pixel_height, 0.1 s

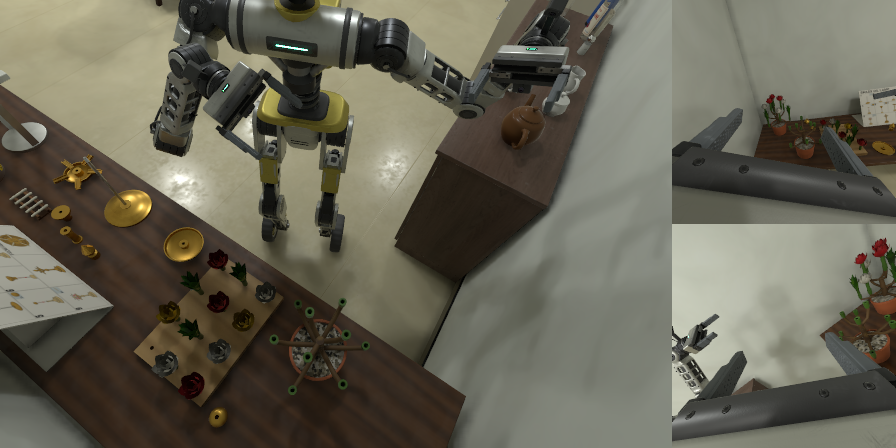R -76 443 448, 80 14 -58, -58 43 -69, 110. L 327 359 463, -53 10 -84, -77 36 52, 110. Base. Camera 918, 7 87 49, 100 -8 0

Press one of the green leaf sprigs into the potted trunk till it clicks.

R274126476 L509098560 B525501567
